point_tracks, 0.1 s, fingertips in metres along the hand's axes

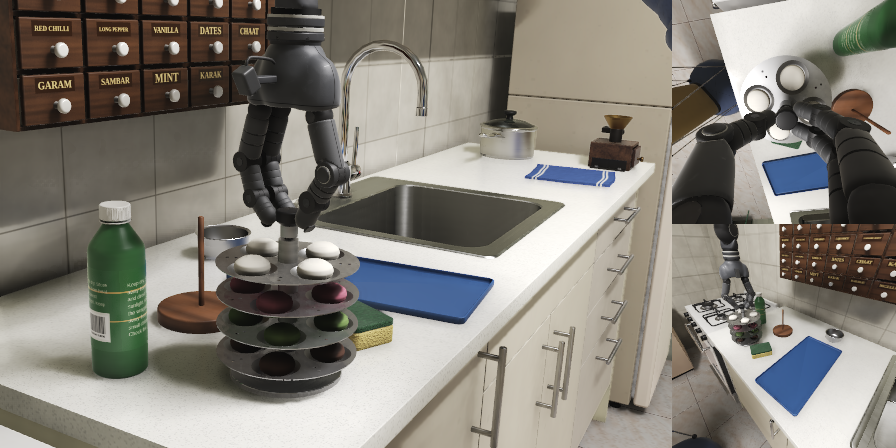R -49 -17 851, -4 97 25, -76 -19 63, 20, tips 0 -21 176, 15 21 178, -15 22 178. Camera 1307, 4 -97 -25
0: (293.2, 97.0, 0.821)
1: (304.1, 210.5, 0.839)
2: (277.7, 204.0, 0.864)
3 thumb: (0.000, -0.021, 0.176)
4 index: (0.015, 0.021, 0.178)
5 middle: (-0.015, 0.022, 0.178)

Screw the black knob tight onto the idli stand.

0: (292.4, 97.4, 0.821)
1: (294.0, 210.3, 0.840)
2: (285.7, 205.1, 0.862)
3 thumb: (0.000, -0.013, 0.173)
4 index: (0.015, 0.014, 0.175)
5 middle: (-0.015, 0.015, 0.176)
